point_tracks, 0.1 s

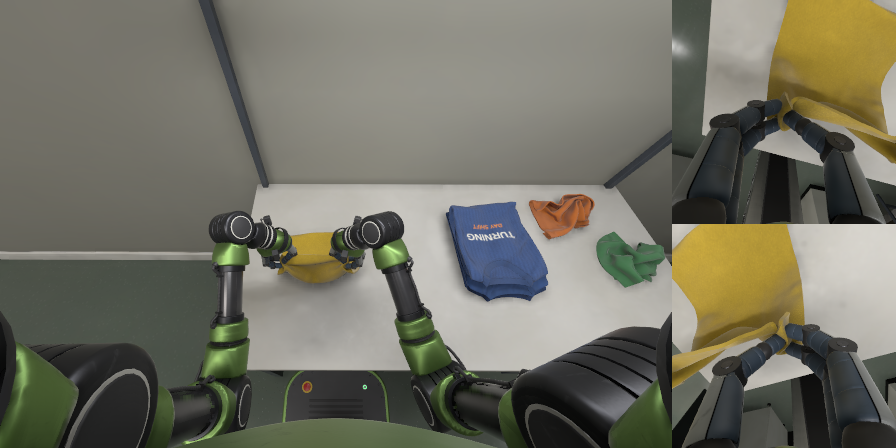R 31 108 800, 0 50 86, 96 23 -13, 0, tips 0 -8 145, 12 9 145, -12 7 146. L -158 107 800, 0 51 86, 97 -23 13, 0, tips 0 7 145, 12 -10 146, -12 -9 146. Base. Head 0 57. Camera 1740, 0 -54 -84
0: (347.3, 241.7, 0.696)
1: (342.3, 259.1, 0.801)
2: (348.9, 260.8, 0.798)
3: (0.000, -0.008, 0.145)
4: (0.012, 0.009, 0.145)
5: (-0.012, 0.007, 0.146)
10: (272.7, 241.3, 0.696)
11: (284.1, 258.9, 0.801)
12: (277.4, 260.5, 0.798)
13: (0.000, 0.007, 0.145)
14: (0.012, -0.010, 0.146)
15: (-0.012, -0.009, 0.146)
base: (0.000, 0.000, 0.000)
head: (0.001, 1.000)

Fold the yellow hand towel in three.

0: (347.6, 244.9, 0.697)
1: (342.5, 262.1, 0.802)
2: (349.2, 263.9, 0.799)
3: (0.000, 0.019, 0.128)
4: (0.012, -0.011, 0.136)
5: (-0.012, -0.013, 0.135)
10: (272.7, 244.6, 0.697)
11: (284.1, 261.9, 0.802)
12: (277.3, 263.6, 0.799)
13: (0.000, -0.021, 0.127)
14: (0.012, 0.012, 0.135)
15: (-0.012, 0.013, 0.135)
